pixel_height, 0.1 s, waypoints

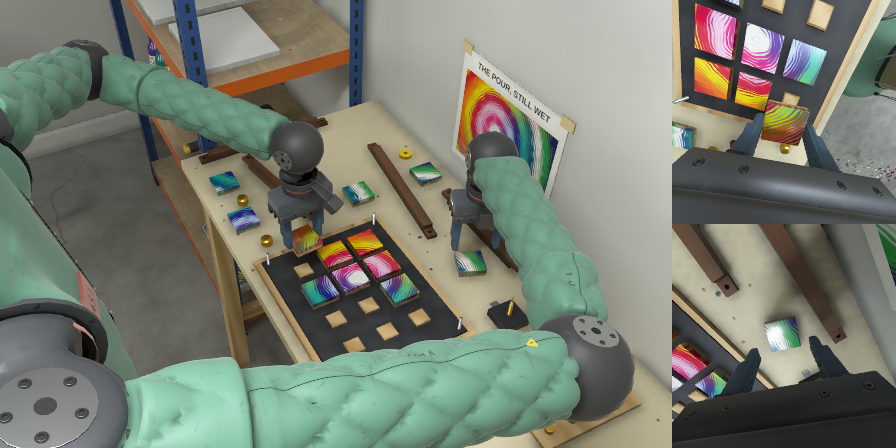R 260 959 931, 0 100 0, 100 0 8, 68. L -70 929 923, 0 100 0, -85 0 -53, 53. Base. Camera 1029, -1 70 72, 100 1 0

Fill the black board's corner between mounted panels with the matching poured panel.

R473243064500500500500 L302251069500508500490 B500500500
